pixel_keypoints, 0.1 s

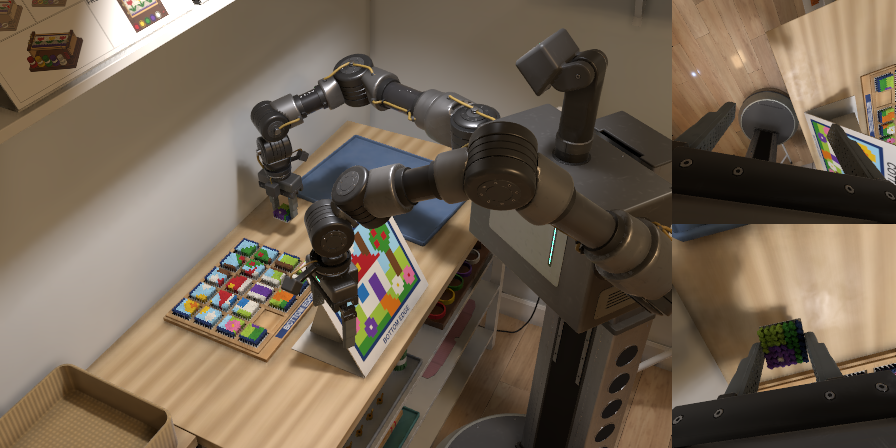R -137 -40 2094, 8 74 67, 83 32 -45, 49. L -5 171 1399, 3 79 61, -45 -54 71, 110. Base. Camera 1330, -3 -79 -61

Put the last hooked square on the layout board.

R436449472432497472451506474 L494565500481608500513675500 B500500500
